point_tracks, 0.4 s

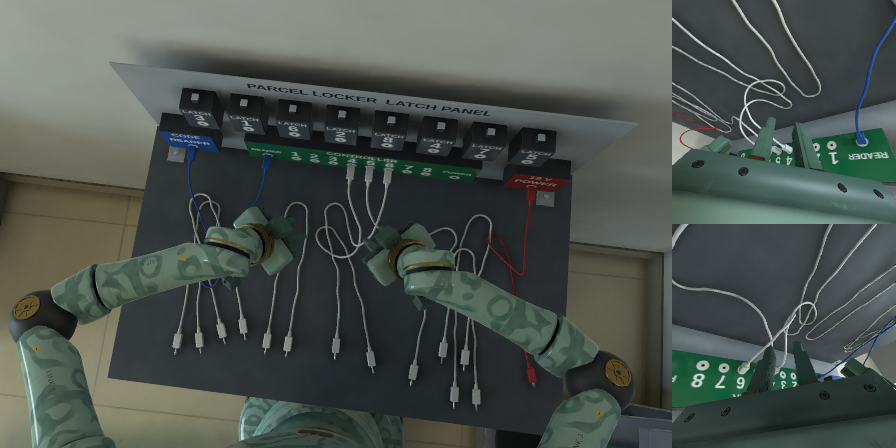R 76 26 1089, -32 -23 92, -78 62 -11, 25. L -78 12 1092, 42 -15 89, -59 -79 15, 25. Base. Camera 1203, 0 -21 -98
0: (403.8, 255.9, 0.979)
1: (385.6, 229.8, 1.091)
2: (366.7, 245.0, 1.086)
10: (257.7, 241.2, 0.984)
11: (285.7, 220.1, 1.095)
12: (300.0, 239.4, 1.088)
base: (0.000, 0.000, 0.000)

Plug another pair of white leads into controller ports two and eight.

0: (421.4, 278.7, 0.981)
1: (383.9, 263.7, 1.090)
2: (377.3, 287.2, 1.081)
10: (271.9, 266.8, 0.984)
11: (312.2, 260.2, 1.089)
12: (312.7, 284.7, 1.080)
